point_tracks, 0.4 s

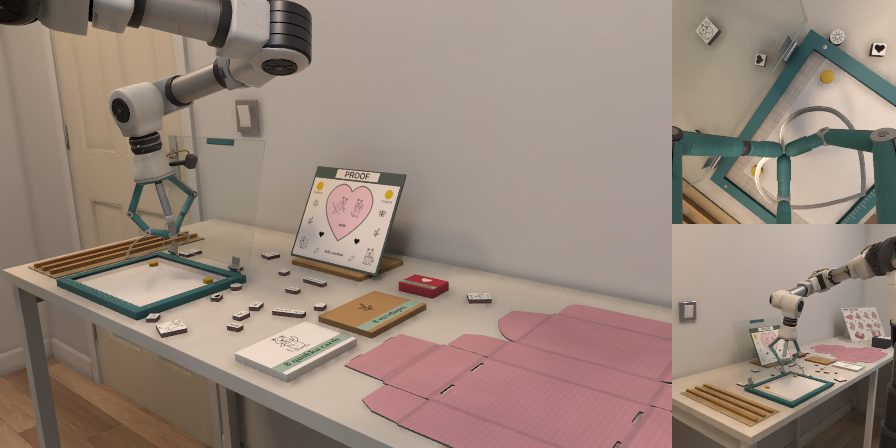R -334 44 1263, 16 92 35, -58 37 -72, 3, tips 0 -8 167, 7 4 167, -7 4 168. Base. Camera 394, -4 -97 -23
0: (158.0, 189.5, 1.222)
1: (177.5, 242.1, 1.271)
2: (168.8, 246.5, 1.255)
3: (0.000, -0.008, 0.167)
4: (0.007, 0.004, 0.167)
5: (-0.007, 0.004, 0.168)
base: (0.000, 0.000, 0.000)

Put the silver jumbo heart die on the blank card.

0: (161.8, 212.3, 1.228)
1: (180.9, 263.7, 1.278)
2: (173.0, 267.7, 1.264)
3: (0.000, -0.002, 0.163)
4: (0.001, -0.002, 0.162)
5: (0.000, -0.002, 0.163)
